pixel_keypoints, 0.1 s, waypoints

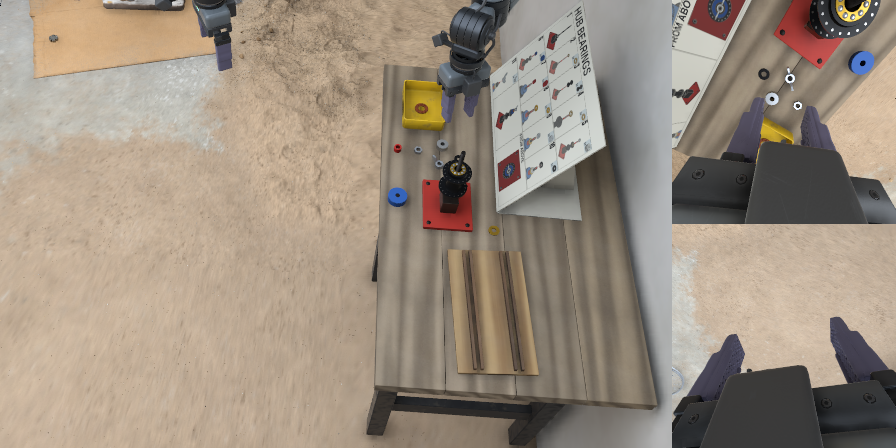R -246 -362 1472, -5 54 84, 42 78 -47, 94. L 260 -240 1536, 0 64 77, -94 27 -22, 42. Base. Camera 2153, 5 -54 -84

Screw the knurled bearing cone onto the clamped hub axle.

R373166500371209500389264500 L622270534603339532628329532 B500500500
